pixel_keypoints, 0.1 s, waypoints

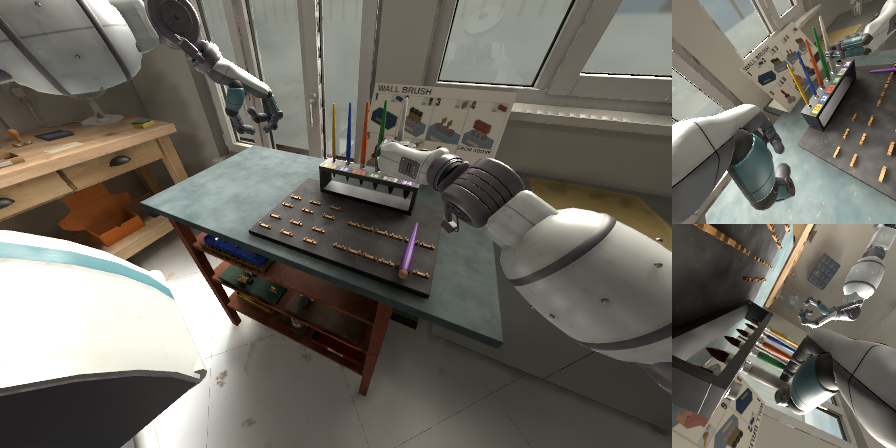R 154 -190 545, 20 -62 76, -98 -18 11, 1, tips 21 43 153, 24 75 155, 9 56 79. L -206 -245 605, 0 77 64, -83 35 -43, 9, tips 24 -37 133, 27 -78 135, 9 -54 93. Camera 388, 0 -77 -64

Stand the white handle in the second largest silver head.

R563415502564384503558383501t501503499i500497500m500499501 L412286500417365497429362503t500500500i500500500m500500500
